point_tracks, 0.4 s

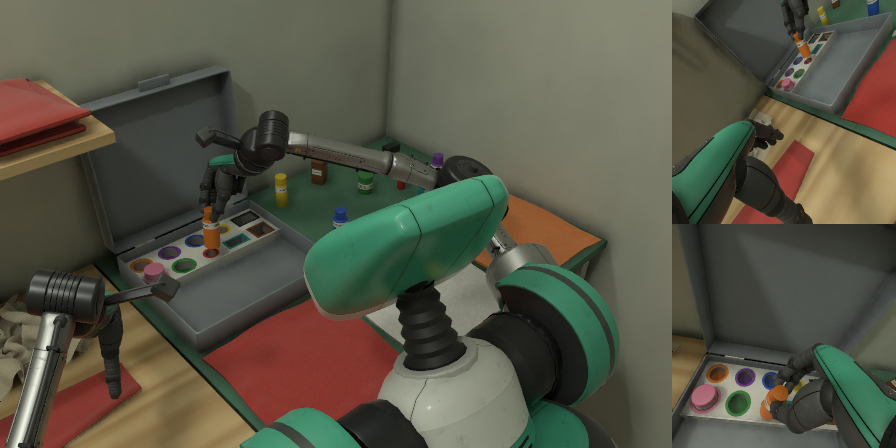R -225 -25 1212, -33 87 37, -45 -49 75, 14, tips 15 30 124, 23 59 126, 6 59 125, -10 43 56, -22 42 51. L -299 179 902, 0 83 56, 28 54 -80, 96, tips 15 12 123, 21 -106 124, 4 -106 125, -13 -107 122, -28 -104 102. Base. Camera 789, 0 -83 -56
0: (228.5, 149.1, 1.167)
1: (213.3, 213.9, 1.200)
2: (207.5, 204.8, 1.225)
3: (0.015, 0.030, 0.124)
4: (0.023, 0.059, 0.126)
5: (0.006, 0.059, 0.125)
6: (-0.010, 0.043, 0.056)
7: (-0.022, 0.042, 0.051)
10: (95.1, 287.1, 0.836)
11: (113.6, 387.8, 0.856)
12: (112.3, 327.9, 0.949)
13: (0.015, 0.012, 0.123)
14: (0.021, -0.106, 0.124)
15: (0.004, -0.106, 0.125)
16: (-0.013, -0.107, 0.122)
17: (-0.028, -0.104, 0.102)
base: (0.000, 0.000, 0.000)

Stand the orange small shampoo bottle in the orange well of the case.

0: (176.0, 155.6, 1.159)
1: (160.8, 218.3, 1.198)
2: (157.8, 212.8, 1.212)
3: (0.016, 0.044, 0.120)
4: (0.022, 0.050, 0.122)
5: (0.006, 0.053, 0.122)
6: (-0.010, 0.043, 0.055)
7: (-0.021, 0.041, 0.052)
10: (94.9, 287.2, 0.835)
11: (113.6, 388.0, 0.856)
12: (112.3, 327.9, 0.949)
